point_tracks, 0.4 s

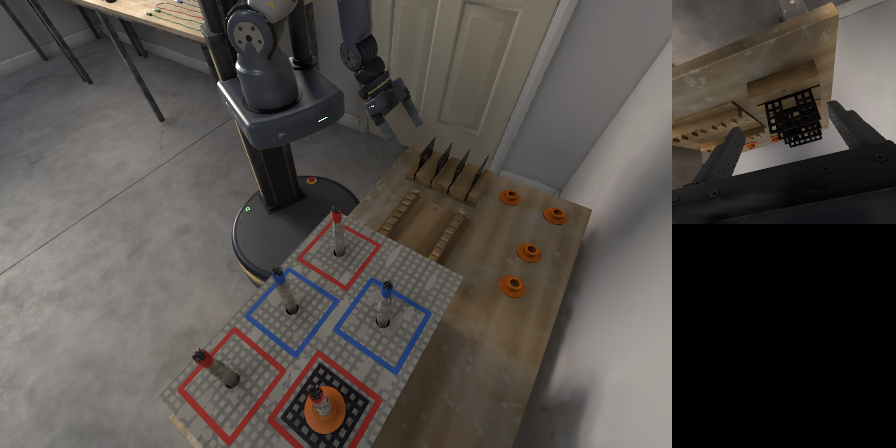R 181 -235 809, 57 75 32, 62 -66 43, 96. Base. Camera 609, -6 -61 -79
0: (381.1, 89.6, 0.770)
1: (393.6, 143.7, 0.784)
2: (417.2, 119.7, 0.834)
base: (0.000, 0.000, 0.000)

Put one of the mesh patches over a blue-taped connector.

0: (385.0, 96.7, 0.777)
1: (398.4, 149.8, 0.789)
2: (420.0, 125.9, 0.843)
